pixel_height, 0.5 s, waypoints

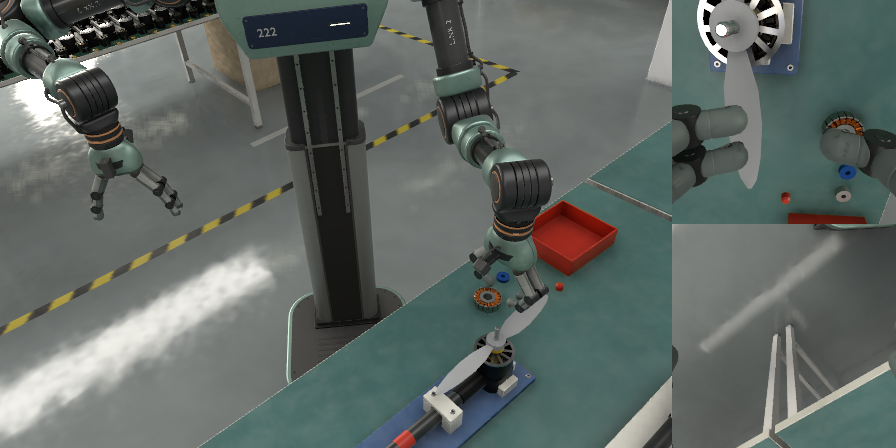R -431 574 782, 0 100 0, 100 0 4, 126, tips 0 -75 146, 12 74 147, -12 74 147. L 221 703 628, 0 100 1, -60 -1 80, 39, tips 0 28 129, 12 -27 131, -12 -27 131. Base. Camera 868, -6 64 77, 100 10 0

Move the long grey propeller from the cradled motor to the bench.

R136208294 L496329144499500500501t500500500i500499500m500500500 B500500500
